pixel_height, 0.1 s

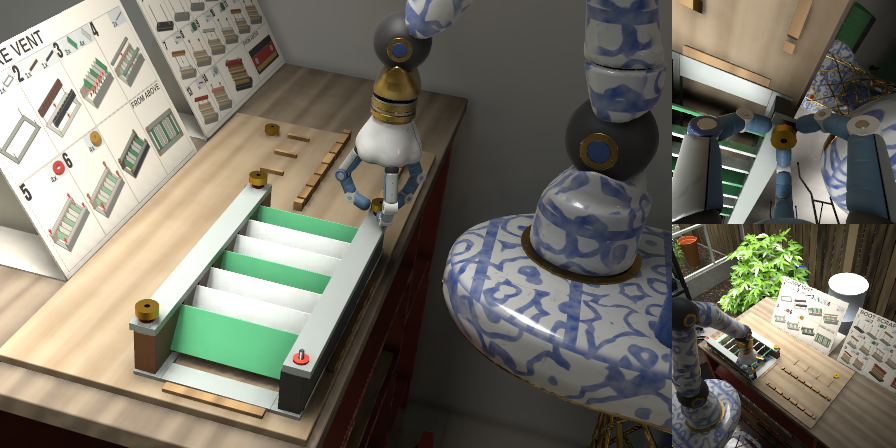R 119 625 1090, 0 100 0, 91 0 -41, 31, tips 0 -23 133, 20 11 133, -20 11 133. Camera 707, 5 51 86, 100 -9 0

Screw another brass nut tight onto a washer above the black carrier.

R379212083500506500490t500506500i495497500m505498500
